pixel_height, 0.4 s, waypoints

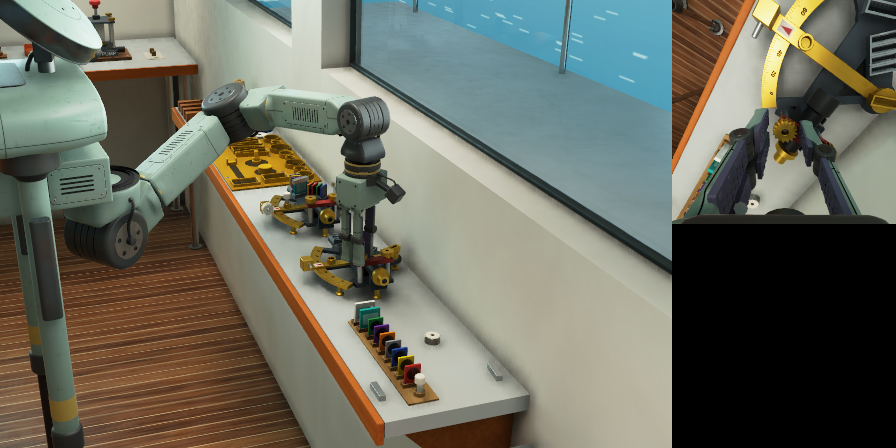R 50 685 1523, 0 100 0, 62 0 79, 31. Base. Camera 776, 0 38 92, 100 -1 0

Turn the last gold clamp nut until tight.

R359249091500394500500 B500500500
